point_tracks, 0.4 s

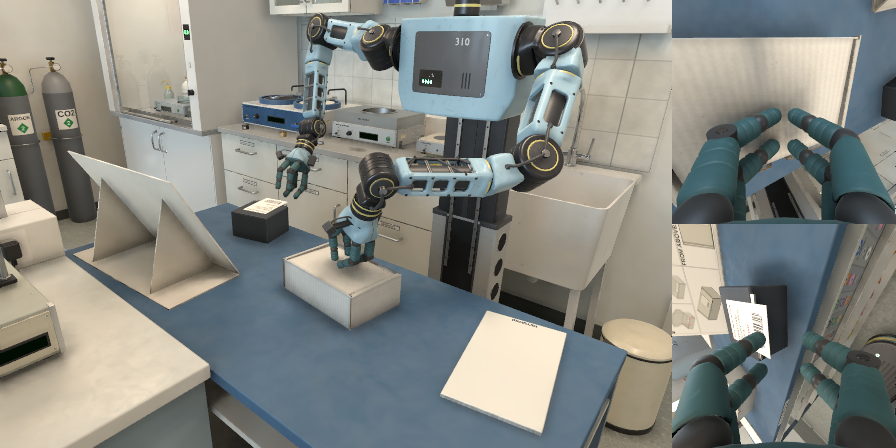R -146 -103 1405, -32 90 -30, 34 40 85, 34, tips 19 -25 131, 19 25 131, -19 25 131, -19 -26 131. L 20 70 991, -26 71 65, -55 -66 51, 5, tips 18 11 131, 19 -10 131, -19 -12 131, -19 12 131. Base. Camera 1407, 1 -93 -38
0: (300.4, 154.8, 1.440)
1: (282.8, 184.5, 1.382)
2: (290.5, 192.9, 1.428)
3: (0.019, -0.025, 0.131)
4: (0.019, 0.025, 0.131)
5: (-0.019, 0.025, 0.131)
6: (-0.019, -0.026, 0.131)
10: (361.1, 215.3, 0.913)
11: (341.0, 251.9, 0.997)
12: (347.6, 260.2, 0.984)
13: (0.018, 0.011, 0.131)
14: (0.019, -0.010, 0.131)
15: (-0.019, -0.012, 0.131)
16: (-0.019, 0.012, 0.131)
base: (0.000, 0.000, 0.000)

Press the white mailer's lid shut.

0: (295.7, 155.5, 1.430)
1: (278.3, 186.2, 1.373)
2: (286.3, 194.1, 1.420)
4: (0.019, 0.024, 0.131)
10: (360.5, 216.9, 0.914)
11: (339.8, 252.0, 1.001)
12: (348.2, 262.6, 0.984)
14: (0.019, -0.017, 0.133)
15: (-0.019, -0.016, 0.132)
